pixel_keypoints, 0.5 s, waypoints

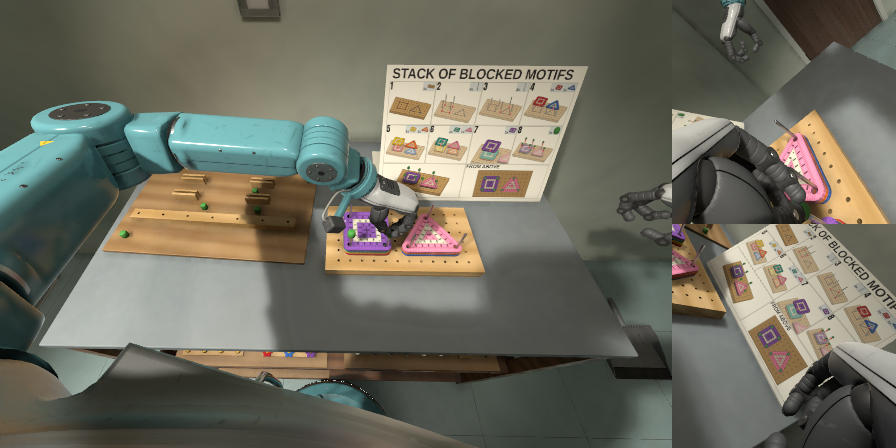R 552 6 484, -7 48 87, -50 -77 39, 9, tips 18 30 107, 18 64 107, 7 43 74. L 105 11 499, 8 56 82, -99 15 0, 0, tips 16 -42 122, 24 -54 124, 6 -58 125. Base. Head 14 55. Camera 522, 0 -57 -82

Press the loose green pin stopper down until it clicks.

R869445503802514500784492504t500500500i500500500m500500500 L553454532545515526554512525t501491497i499506498m500508496 B500500500 E500500
